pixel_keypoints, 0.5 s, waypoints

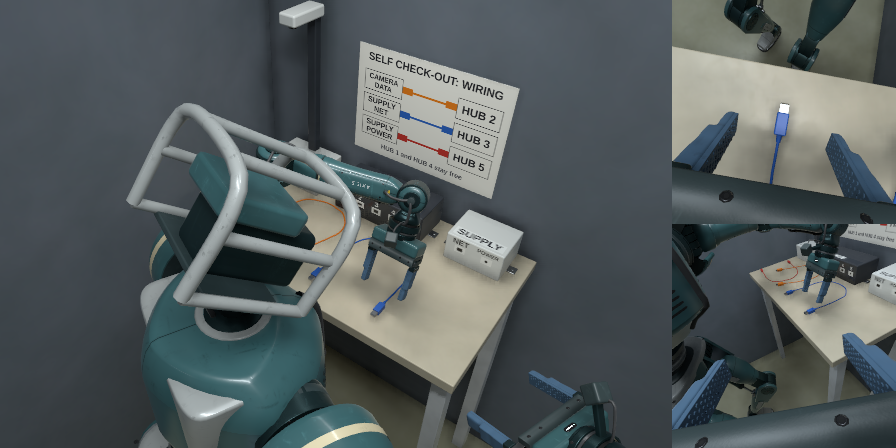R 242 249 779, -49 -22 84, 84 -36 40, 110. L 105 132 1210, -27 90 34, -78 -41 48, 87. Base. Camera 1808, 3 -77 -64

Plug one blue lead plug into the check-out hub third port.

R742832500 L563518502536582492557599512
